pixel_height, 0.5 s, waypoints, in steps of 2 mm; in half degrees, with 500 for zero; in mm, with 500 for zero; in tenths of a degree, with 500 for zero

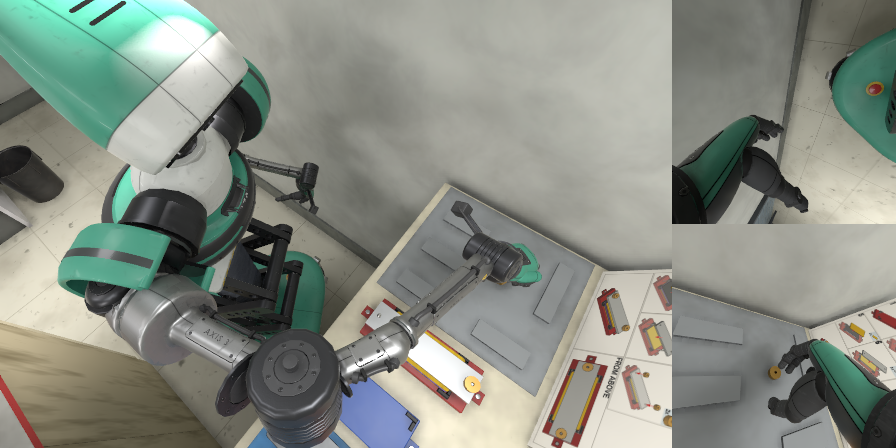R 308 643 254, 0 100 1, 94 0 34, 45, tips 15 16 124, 23 76 125, 6 77 125, -10 40 66, -21 39 60. L -203 970 680, -80 60 9, -57 -69 -44, 96, tips 15 12 123, 21 -106 124, 4 -106 125, -13 -107 122, -28 -104 102. Base. Camera 1574, -3 86 51, 100 4 0

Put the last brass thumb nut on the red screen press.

R509268460500512499499t500500500r500500500l500500500 L290199302499500500500 B500500500
